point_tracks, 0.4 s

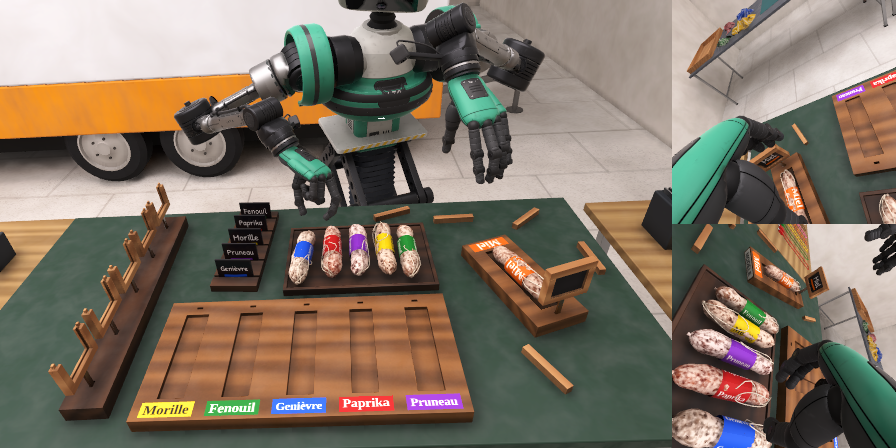R -43 -27 962, 0 95 31, 93 12 -34, 41, tips 15 20 124, 23 76 125, 6 76 126, -10 40 66, -21 39 59. L 219 -108 790, 5 82 57, -33 -53 78, 96, tips 15 12 123, 21 -106 124, 4 -106 125, -13 -107 122, -28 -104 102. Base. Camera 1485, -5 -82 -57
0: (313.6, 152.4, 0.924)
1: (300.9, 208.4, 0.972)
2: (327.9, 211.5, 0.951)
3: (0.015, 0.020, 0.124)
4: (0.023, 0.076, 0.125)
5: (0.006, 0.076, 0.126)
6: (-0.010, 0.040, 0.066)
7: (-0.021, 0.039, 0.059)
10: (471.4, 90.9, 0.722)
11: (445.8, 146.2, 0.836)
12: (482.7, 174.9, 0.745)
13: (0.015, 0.012, 0.123)
14: (0.021, -0.106, 0.124)
15: (0.004, -0.106, 0.125)
16: (-0.013, -0.107, 0.122)
17: (-0.028, -0.104, 0.102)
base: (0.000, 0.000, 0.000)

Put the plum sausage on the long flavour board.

0: (340.5, 167.2, 0.956)
1: (330.6, 224.6, 0.986)
2: (361.2, 222.4, 0.979)
3: (0.015, 0.016, 0.124)
4: (0.024, 0.077, 0.125)
5: (0.006, 0.077, 0.126)
7: (-0.021, 0.039, 0.060)
10: (471.4, 90.8, 0.722)
11: (445.8, 146.2, 0.836)
12: (482.7, 174.9, 0.745)
